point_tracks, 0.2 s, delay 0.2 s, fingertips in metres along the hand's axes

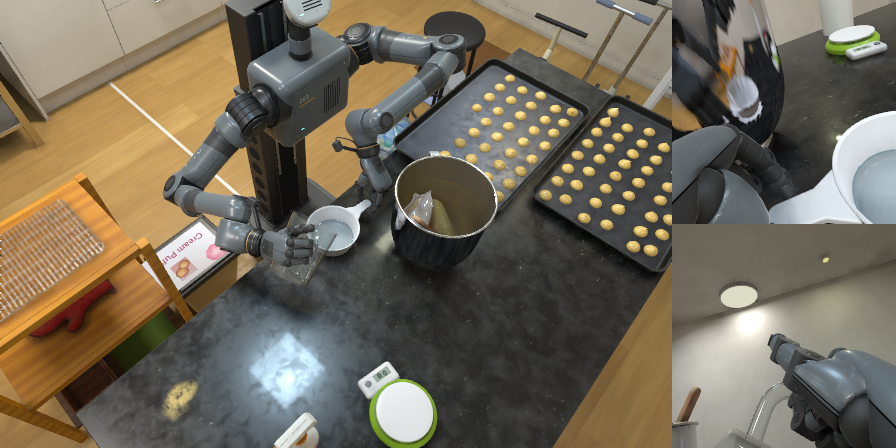R -32 49 1055, 97 6 24, 22 24 -95, 0, tips 68 95 79, 25 41 60, 6 42 55, -14 42 49. L 83 -54 1297, -26 72 65, -71 -59 37, 14, tips 17 -25 123, 25 -67 125, 6 -45 64, -14 -43 56. Camera 1111, 2 -55 -83
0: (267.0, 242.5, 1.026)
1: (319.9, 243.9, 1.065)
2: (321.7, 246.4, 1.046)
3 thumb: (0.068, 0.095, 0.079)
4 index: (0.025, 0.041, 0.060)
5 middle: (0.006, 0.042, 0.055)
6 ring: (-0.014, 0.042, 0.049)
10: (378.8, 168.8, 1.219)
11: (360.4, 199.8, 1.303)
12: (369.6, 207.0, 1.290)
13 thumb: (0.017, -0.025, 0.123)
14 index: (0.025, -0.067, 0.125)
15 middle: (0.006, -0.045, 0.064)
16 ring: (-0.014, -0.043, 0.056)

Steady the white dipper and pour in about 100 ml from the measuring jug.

0: (266.9, 242.1, 1.025)
1: (319.8, 243.6, 1.064)
2: (321.6, 246.1, 1.046)
3 thumb: (0.067, 0.095, 0.079)
4 index: (0.025, 0.043, 0.057)
5 middle: (0.006, 0.046, 0.053)
6 ring: (-0.014, 0.044, 0.047)
10: (378.7, 168.6, 1.219)
11: (362.3, 201.2, 1.300)
12: (367.6, 205.4, 1.293)
13 thumb: (0.019, -0.033, 0.121)
14 index: (0.024, -0.060, 0.123)
15 middle: (0.006, -0.045, 0.065)
16 ring: (-0.013, -0.043, 0.056)
